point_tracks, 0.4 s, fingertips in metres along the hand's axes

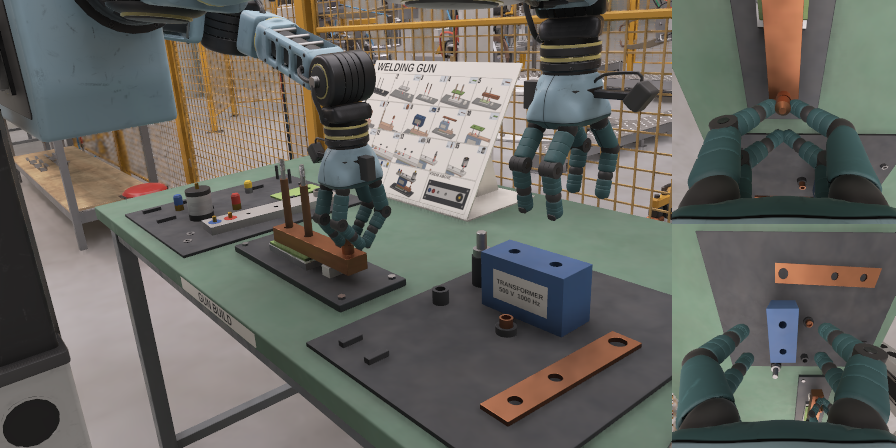R 256 -34 679, 9 94 33, -81 26 -53, 71, tips 18 -44 131, 19 44 131, -19 44 131, -19 -44 131. L 27 19 857, 9 94 33, 82 -26 52, 9, tips 19 11 131, 19 -14 131, -19 -6 128, -19 5 128. Base. Camera 381, -9 -94 -33
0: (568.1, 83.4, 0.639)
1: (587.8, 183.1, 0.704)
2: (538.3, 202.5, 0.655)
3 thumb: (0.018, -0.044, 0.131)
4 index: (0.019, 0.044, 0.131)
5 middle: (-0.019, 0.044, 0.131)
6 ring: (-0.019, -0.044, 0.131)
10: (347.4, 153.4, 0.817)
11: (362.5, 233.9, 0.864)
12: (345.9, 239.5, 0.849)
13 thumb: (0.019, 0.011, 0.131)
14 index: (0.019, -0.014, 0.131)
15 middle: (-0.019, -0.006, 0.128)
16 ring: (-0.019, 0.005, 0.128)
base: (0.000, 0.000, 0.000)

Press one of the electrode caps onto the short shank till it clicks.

0: (568.0, 83.4, 0.639)
1: (587.9, 183.0, 0.704)
2: (538.1, 202.6, 0.655)
10: (346.8, 152.3, 0.817)
11: (363.1, 232.5, 0.866)
12: (344.1, 238.9, 0.848)
13 thumb: (0.019, 0.015, 0.131)
14 index: (0.019, -0.017, 0.131)
15 middle: (-0.019, -0.009, 0.128)
16 ring: (-0.019, 0.008, 0.128)
